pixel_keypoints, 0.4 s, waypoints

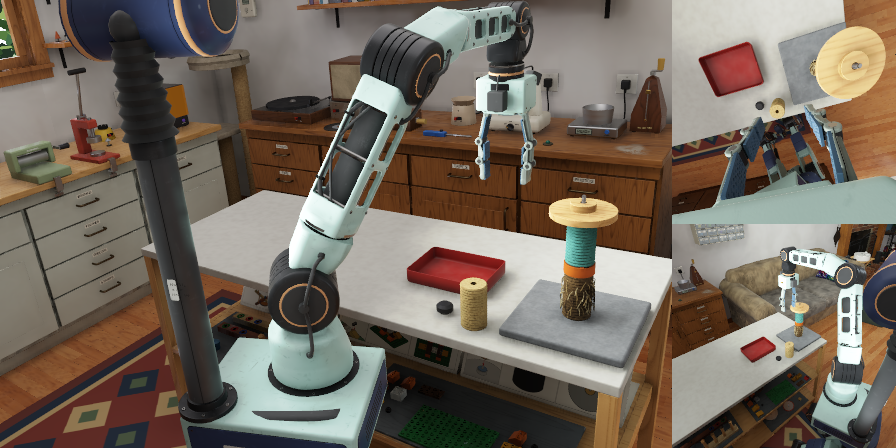R 331 -105 1199, 9 92 39, 80 16 -58, 70. Base. Camera 726, -9 -92 -38

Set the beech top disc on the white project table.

R723322469700408478741422462 B500500500
